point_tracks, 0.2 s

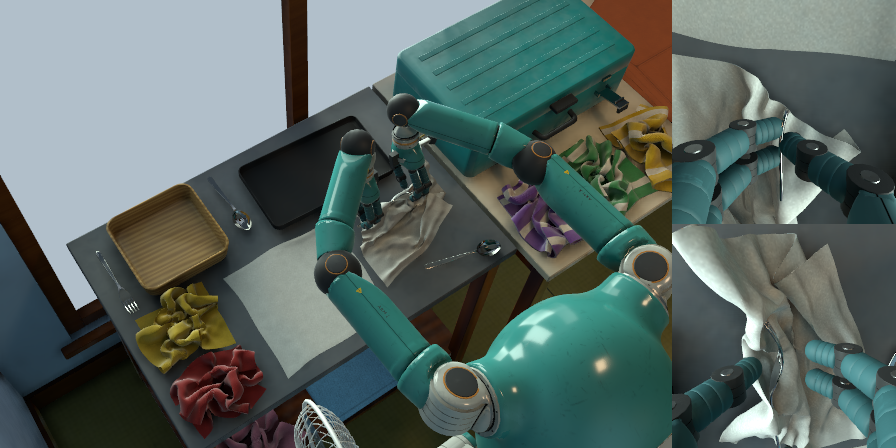R 174 -83 1953, 13 68 72, 58 54 -62, 30, tips 0 -24 145, 12 23 146, -12 23 146. L 69 -12 1932, 10 65 76, -61 -56 56, 0, tips 0 5 145, 12 -8 146, -12 -8 147. Base. Camera 2466, 2 -52 -85
0: (405.9, 149.2, 1.867)
1: (402.7, 182.1, 1.969)
2: (416.1, 193.0, 1.938)
3: (0.000, -0.024, 0.145)
4: (0.012, 0.023, 0.146)
5: (-0.012, 0.023, 0.146)
10: (360.7, 182.3, 1.841)
11: (361.9, 215.3, 1.938)
12: (367.3, 220.1, 1.926)
13: (0.000, 0.005, 0.145)
14: (0.012, -0.008, 0.146)
15: (-0.012, -0.008, 0.147)
base: (0.000, 0.000, 0.000)

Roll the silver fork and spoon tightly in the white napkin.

0: (408.3, 143.4, 1.855)
1: (404.0, 175.6, 1.958)
2: (417.5, 187.0, 1.929)
10: (360.7, 182.4, 1.841)
11: (361.9, 215.3, 1.937)
12: (367.3, 220.1, 1.926)
13: (0.000, -0.023, 0.126)
14: (0.012, 0.015, 0.133)
15: (-0.012, 0.018, 0.133)
